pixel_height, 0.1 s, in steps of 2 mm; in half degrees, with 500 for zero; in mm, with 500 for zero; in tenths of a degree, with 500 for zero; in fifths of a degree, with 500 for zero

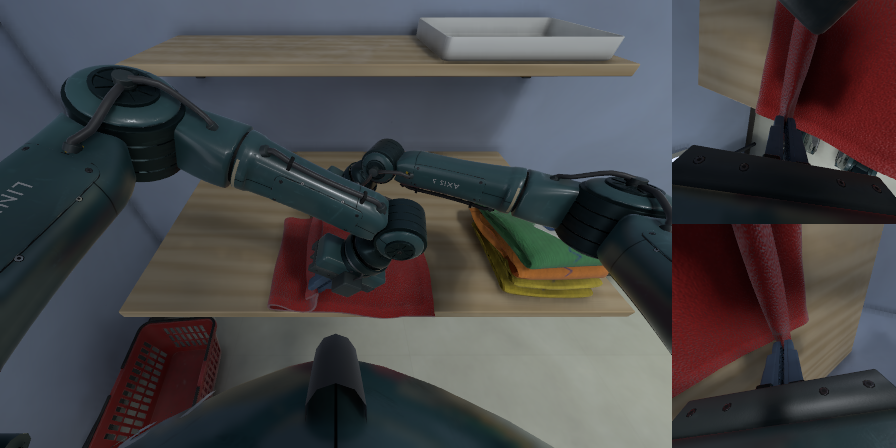R -29 407 452, -53 80 28, -83 -55 -1, 3. L -33 407 254, -54 83 14, 84 55 -1, 4. Base. Head 0 45. Camera 1255, 0 71 71, 100 0 0

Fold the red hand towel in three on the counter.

R326213417500501504497 L322288417500500504496 B500500500
